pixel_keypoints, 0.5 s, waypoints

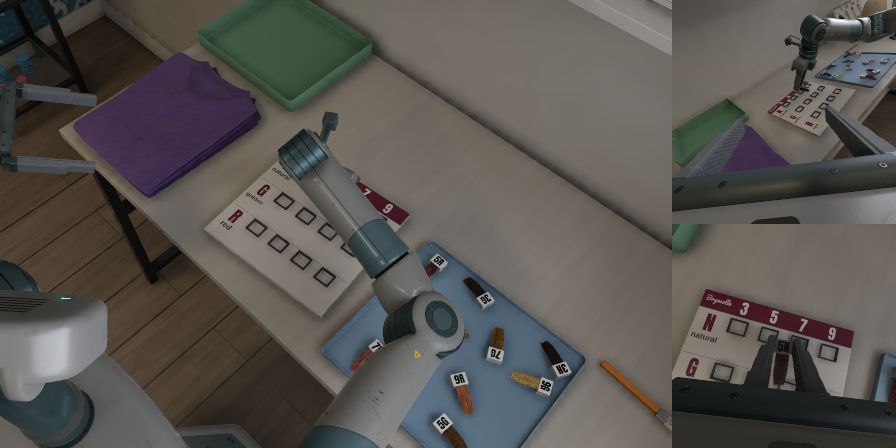R 6 -74 1272, 22 15 96, 86 44 -27, 27. L -435 -161 1096, 92 4 40, 14 90 -41, 128. Base. Camera 1103, 2 -54 -84

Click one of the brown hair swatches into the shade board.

R478410526492428519500436524 L177352499252417499255311499 B500500500
